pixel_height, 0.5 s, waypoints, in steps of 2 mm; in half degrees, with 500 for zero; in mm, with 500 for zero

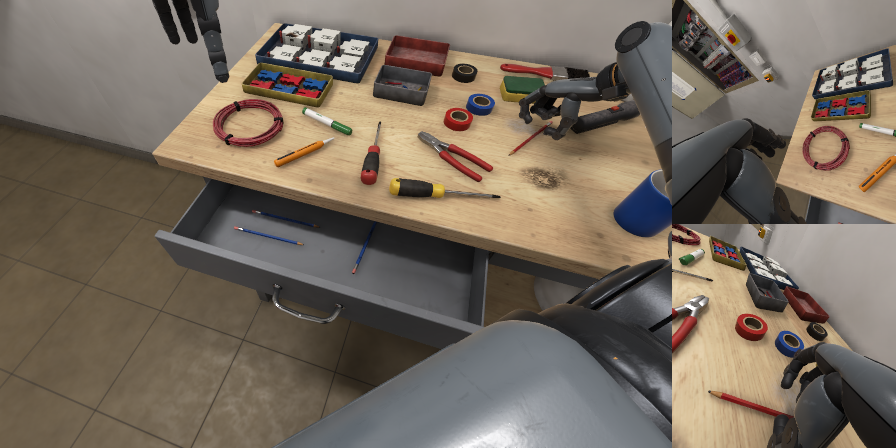R 437 467 589, -13 99 -6, -46 -1 89, 17, tips 17 23 107, 26 70 109, 6 44 75, -13 41 67. L -170 226 449, 0 100 0, 45 0 -89, 96, tips 17 13 122, 29 -106 123, 6 -107 125, -18 -107 121. Camera 1398, 0 81 58, 100 0 0

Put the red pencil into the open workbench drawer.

R532135457500498500501t500500500i500500500m500500500r500500500 L208049586
